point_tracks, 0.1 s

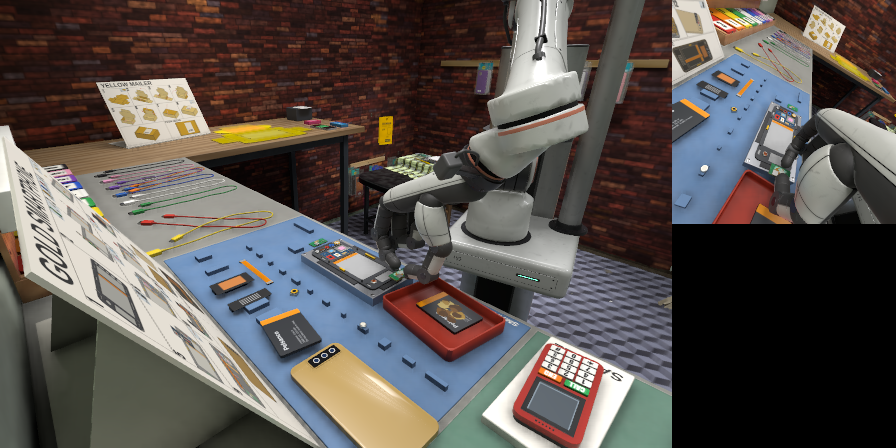R 105 79 580, -8 93 35, -55 -33 76, 3, tips 24 49 154, 26 82 156, 9 64 90, -14 60 80, -31 60 72. Base. Camera 344, -1 -91 -41
0: (413.4, 200.5, 0.538)
1: (406.6, 276.3, 0.571)
2: (396.7, 269.9, 0.588)
3: (0.024, 0.049, 0.154)
4: (0.026, 0.082, 0.156)
5: (0.009, 0.064, 0.090)
6: (-0.014, 0.060, 0.080)
7: (-0.031, 0.060, 0.072)
base: (0.000, 0.000, 0.000)

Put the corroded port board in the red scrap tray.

0: (440.2, 208.4, 0.511)
1: (430.1, 286.8, 0.546)
2: (420.8, 280.4, 0.561)
3: (0.025, 0.054, 0.152)
4: (0.027, 0.079, 0.154)
6: (-0.015, 0.060, 0.080)
